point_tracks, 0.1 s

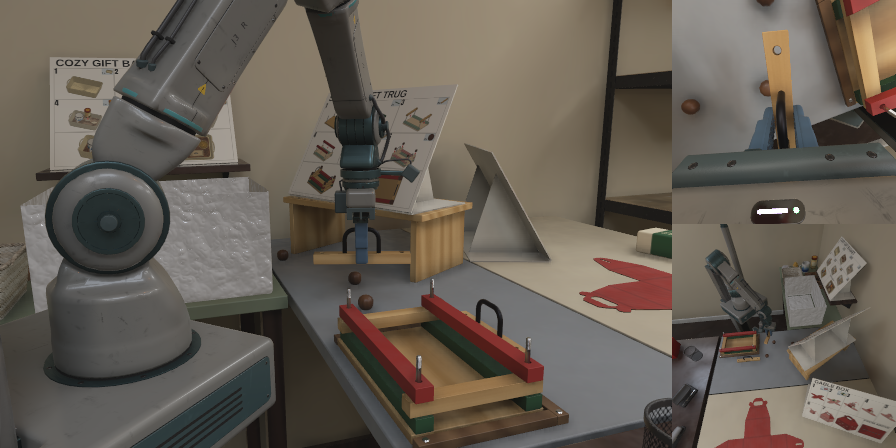R 46 54 927, 2 98 20, -5 20 -98, 21. Base. Camera 350, -2 -98 -20
0: (359.8, 186.1, 0.903)
1: (360.9, 250.6, 0.947)
2: (360.7, 256.6, 0.907)
base: (0.000, 0.000, 0.000)

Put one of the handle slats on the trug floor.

0: (374.7, 183.2, 0.853)
1: (373.4, 253.1, 0.887)
2: (376.4, 256.1, 0.868)
